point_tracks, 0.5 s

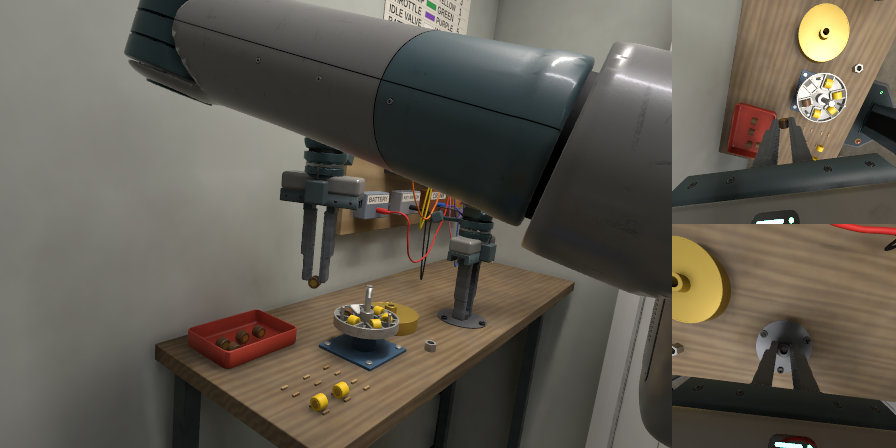R 272 189 981, -10 98 18, 64 -8 76, 24. L -34 83 766, -9 98 18, 96 13 -25, 17. Base. Camera 349, 9 -98 -18
0: (469.7, 257.0, 0.960)
1: (457.0, 313.3, 0.965)
2: (465.7, 308.8, 0.998)
10: (320.7, 201.6, 0.745)
11: (325.2, 274.0, 0.762)
12: (304.1, 270.5, 0.771)
base: (0.000, 0.000, 0.000)

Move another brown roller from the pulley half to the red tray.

0: (469.8, 257.1, 0.960)
1: (459.4, 312.1, 0.974)
2: (463.4, 310.0, 0.989)
10: (268.0, 220.8, 0.715)
11: (271.6, 292.0, 0.749)
12: (254.5, 295.5, 0.725)
